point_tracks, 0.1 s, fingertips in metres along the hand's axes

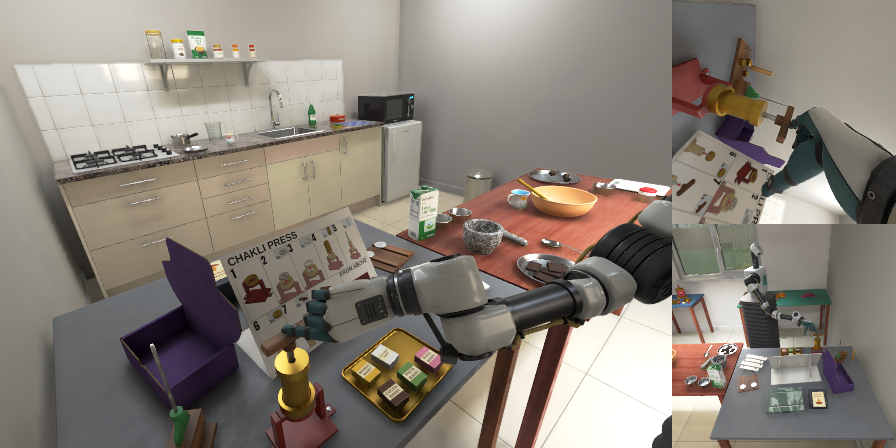R -31 150 537, -62 13 78, -73 29 -63, 68, tips 15 -9 124, 10 103 124, 6 44 74, -10 40 66, -21 39 59. Base. Camera 594, -5 -91 -41
0: (367.0, 322.3, 0.443)
1: (335.8, 302.9, 0.564)
2: (294.9, 327.7, 0.509)
3 thumb: (0.015, -0.009, 0.124)
4 index: (0.010, 0.103, 0.124)
5 middle: (0.006, 0.044, 0.074)
6 ring: (-0.010, 0.040, 0.066)
7 little: (-0.021, 0.039, 0.059)
base: (0.000, 0.000, 0.000)

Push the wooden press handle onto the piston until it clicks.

0: (367.3, 328.9, 0.450)
1: (336.8, 308.5, 0.571)
2: (297.1, 333.9, 0.517)
4 index: (0.017, 0.101, 0.126)
5 middle: (0.006, 0.043, 0.074)
6 ring: (-0.010, 0.040, 0.065)
7 little: (-0.021, 0.040, 0.059)
